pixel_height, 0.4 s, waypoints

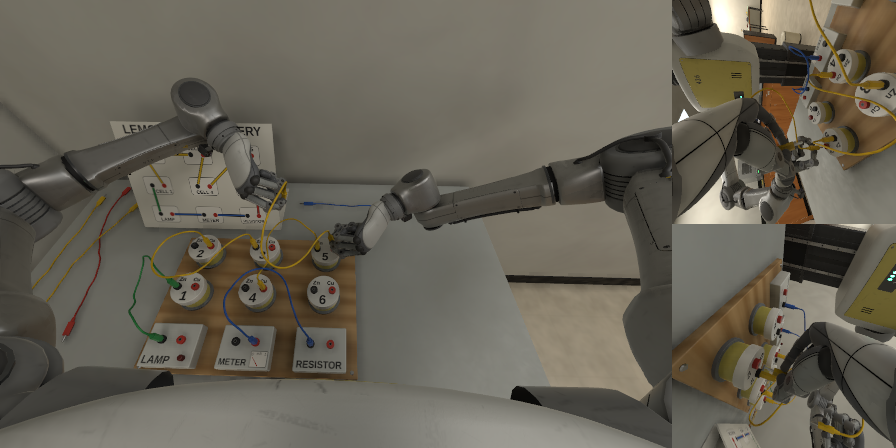R -11 499 316, -89 42 19, -20 1 -98, 0, tips 18 40 122, 19 61 124, 7 49 68, -11 46 60. L -109 389 355, 74 67 8, -11 0 99, 0, tips 18 -41 122, 20 -63 124, 7 -49 68, -11 -47 60. Base. Camera 616, 0 81 59, 100 0 0

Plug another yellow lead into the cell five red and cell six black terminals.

R331242105t498506498i501495497m500500500r500500500 L285196227500500500501t500489496i501513493m500500500r500500500 B500500500
